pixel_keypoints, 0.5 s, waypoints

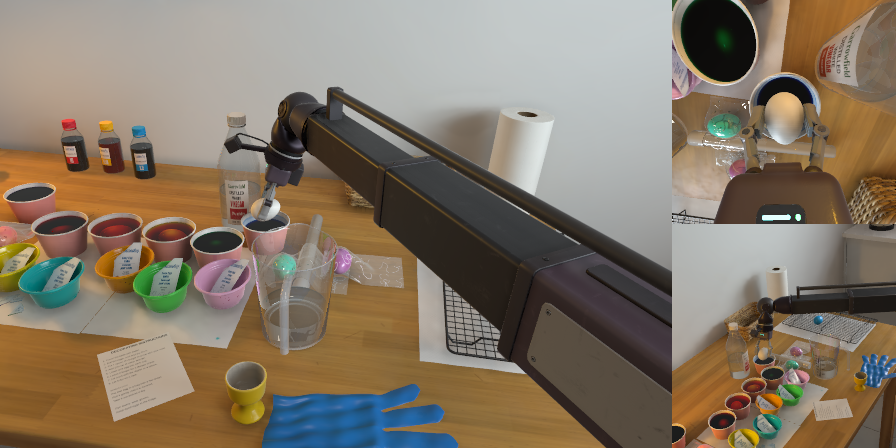R -137 -30 939, -39 82 42, -9 -49 87, 41. Camera 520, 5 -87 -49

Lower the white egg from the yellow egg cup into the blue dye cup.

R449434529427523531429502525
